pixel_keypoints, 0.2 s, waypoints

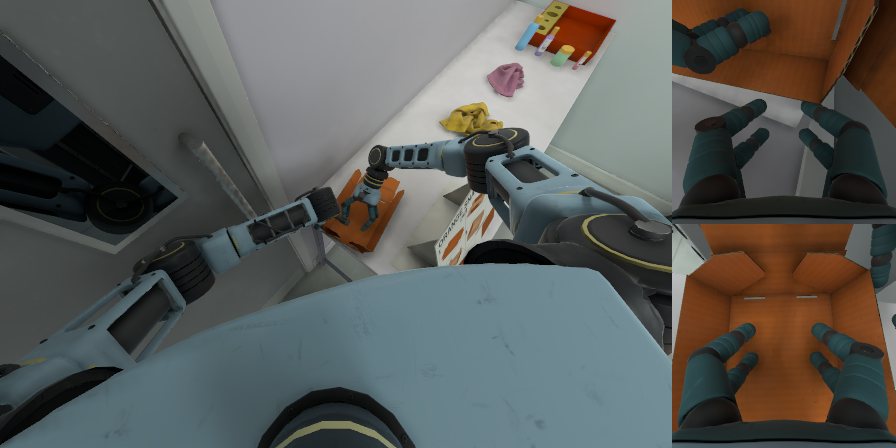R 66 -12 761, -33 81 48, -86 -47 21, 58, tips 19 -37 131, 19 37 131, -19 38 131, -19 -39 131. L -58 -43 737, -13 1 99, -47 88 -7, 35, tips 19 25 131, 19 -26 131, -19 -25 131, -19 26 131. Base. Head -17 66. Camera 717, 0 -41 -91

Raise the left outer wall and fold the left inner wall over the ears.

R531450513530506508508488511t500500500i500500500m500496501r500504501 L487472499482492498489470501t500500500i500499500m500500500r500500501 B500500500 E501499
